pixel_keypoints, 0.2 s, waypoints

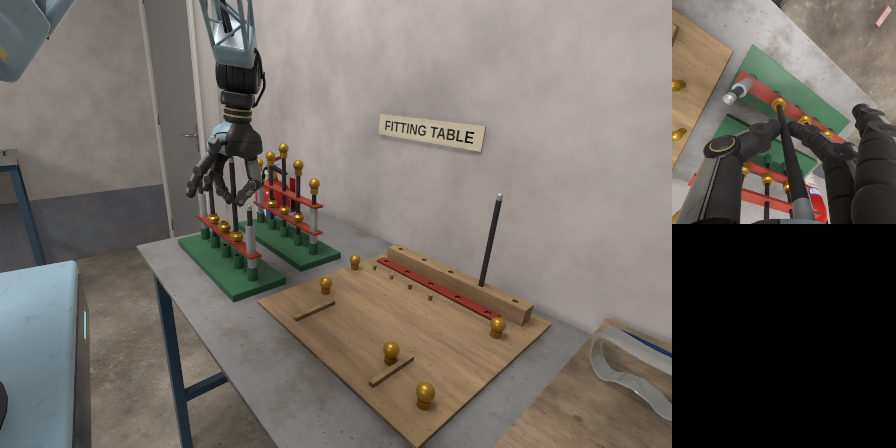R -242 -66 859, -15 91 39, -94 -25 22, 5, tips 0 -15 175, 30 98 175, 0 13 177, -30 97 176. Camera 466, 4 -93 -36

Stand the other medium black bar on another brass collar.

R401396508403470508396468506t500525487i500500500m500462477r500500500
